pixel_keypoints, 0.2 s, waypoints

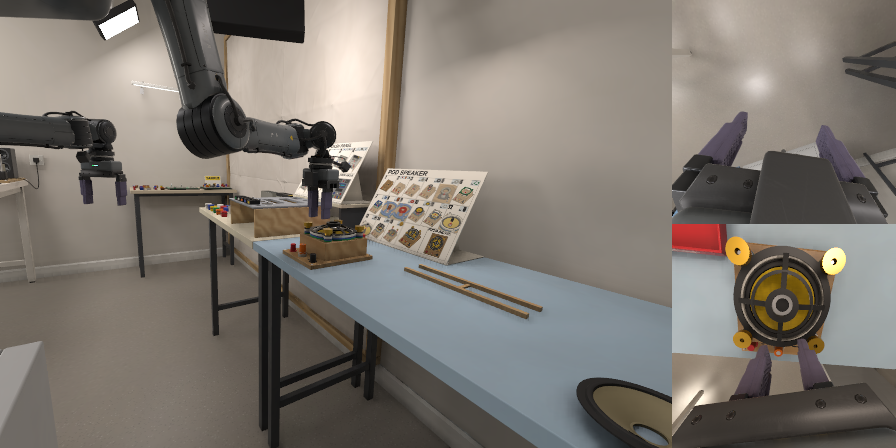R -46 -29 849, -4 98 18, 77 14 -63, 36. L -718 -72 948, -4 98 18, 100 4 0, 94. Camera 1055, 4 -98 -18

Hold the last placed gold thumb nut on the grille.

R479417527468479517486482536 L266405500
